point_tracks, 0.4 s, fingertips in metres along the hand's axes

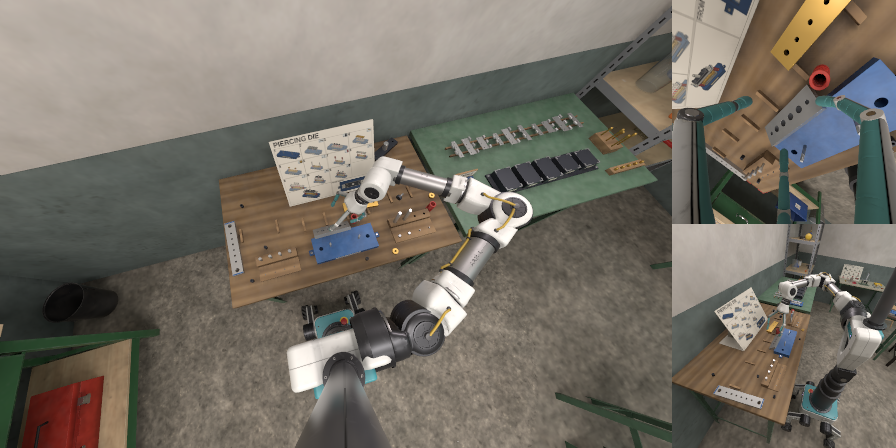R 12 -24 930, -37 32 87, 40 90 -16, 109, tips 0 -61 200, 53 30 200, -53 30 200. Base. Camera 938, 0 -37 -93
0: (350.3, 205.8, 0.825)
1: (331.7, 203.4, 0.940)
2: (344.3, 231.2, 0.919)
3 thumb: (0.000, -0.061, 0.200)
4 index: (0.053, 0.030, 0.200)
5 middle: (-0.053, 0.030, 0.200)
base: (0.000, 0.000, 0.000)

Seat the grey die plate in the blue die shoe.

0: (349.4, 210.1, 0.858)
1: (331.5, 207.2, 0.973)
2: (343.6, 234.2, 0.952)
4 index: (0.052, 0.030, 0.200)
5 middle: (-0.052, 0.030, 0.200)
